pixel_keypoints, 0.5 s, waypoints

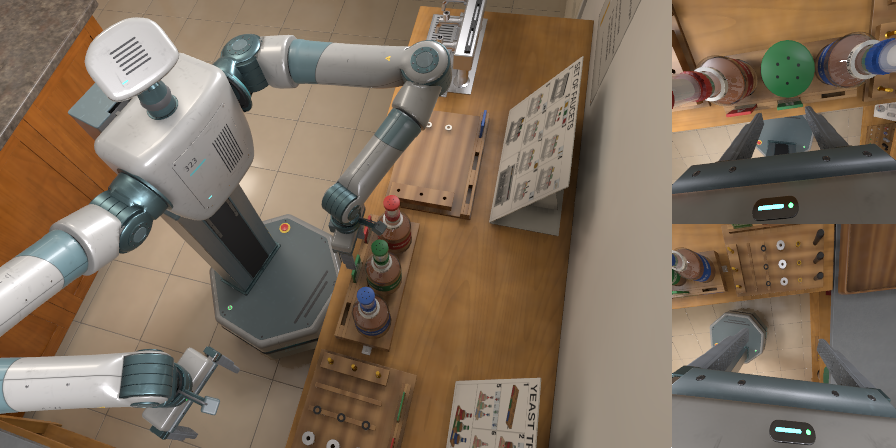R -242 342 956, 14 44 89, -52 80 -31, 128. L 51 69 1292, 15 45 88, -28 88 -39, 78. Base. Camera 1345, -14 -44 -89

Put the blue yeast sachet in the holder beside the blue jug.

R350746500397709500352811500 L534414448534479452543429453 B500500500
